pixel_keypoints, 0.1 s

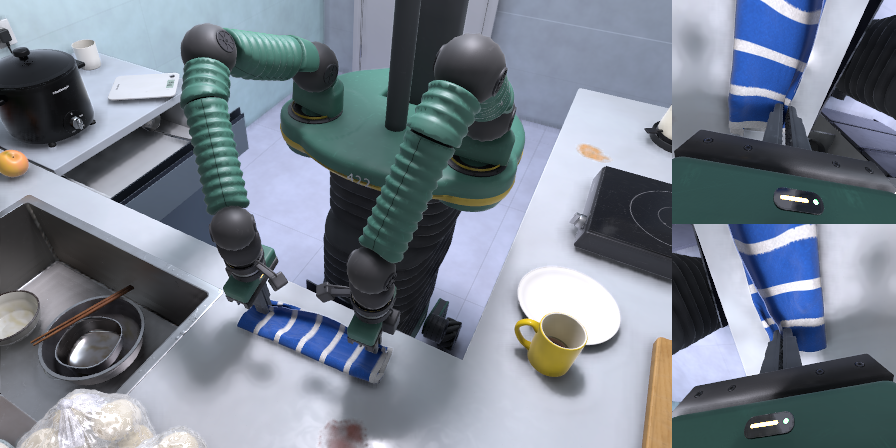R -147 166 994, 7 61 79, -42 74 -53, 2. L 71 226 932, 7 61 79, 42 -74 53, 7. Base. Camera 1669, 0 -73 -68

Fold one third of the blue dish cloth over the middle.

R414575500430613501423629498 L535633500538669498533683501
